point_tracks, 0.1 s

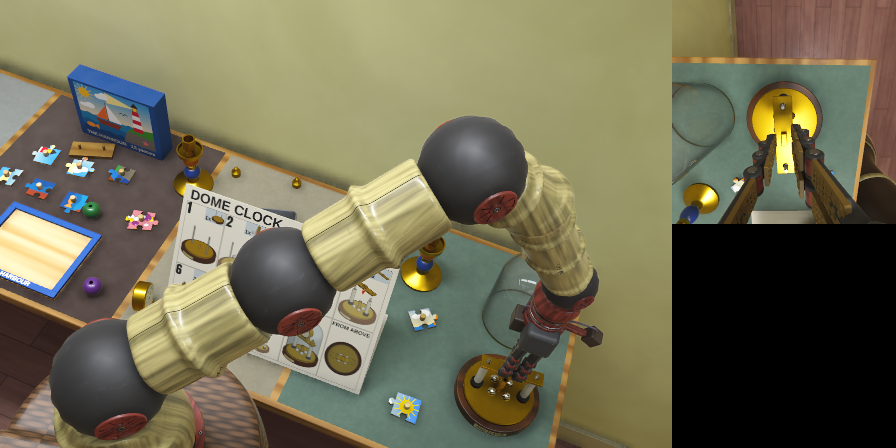R 322 254 1248, -9 60 79, -31 74 -60, 20. Base. Camera 1245, 9 -61 -79
0: (534.4, 331.9, 1.153)
1: (514.7, 354.2, 1.260)
2: (511.3, 373.4, 1.236)
base: (0.000, 0.000, 0.000)

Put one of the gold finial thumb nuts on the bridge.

0: (535.2, 329.6, 1.147)
1: (515.4, 352.2, 1.254)
2: (512.0, 371.5, 1.230)
